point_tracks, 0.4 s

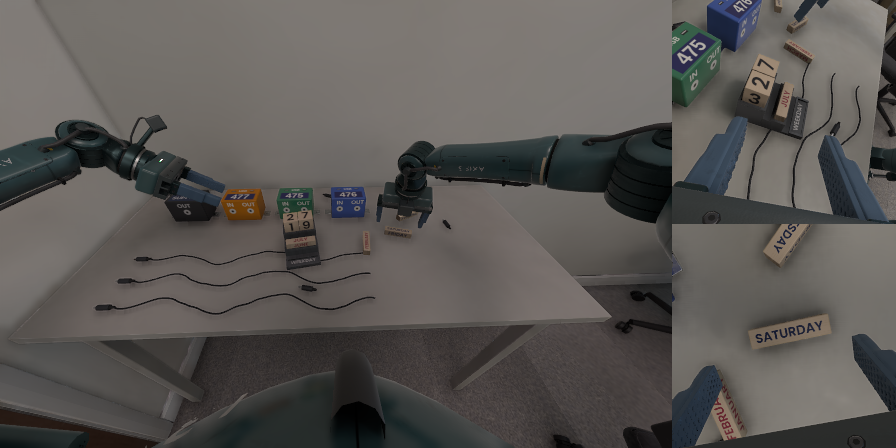R 177 -11 626, 6 56 82, 97 15 -17, 102. L -260 -67 488, 80 33 50, 27 54 -80, 57. Base. Camera 478, 0 -75 -66
0: (407.4, 189.6, 0.528)
1: (376.5, 215.8, 0.637)
2: (421.2, 222.5, 0.616)
10: (148.4, 167.2, 0.428)
11: (212.5, 200.3, 0.457)
12: (218.0, 185.2, 0.518)
base: (0.000, 0.000, 0.000)

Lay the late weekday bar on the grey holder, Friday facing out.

0: (408.6, 192.2, 0.539)
1: (378.4, 217.9, 0.648)
2: (422.6, 224.4, 0.625)
10: (148.4, 167.1, 0.428)
11: (212.5, 200.2, 0.457)
12: (218.0, 185.1, 0.518)
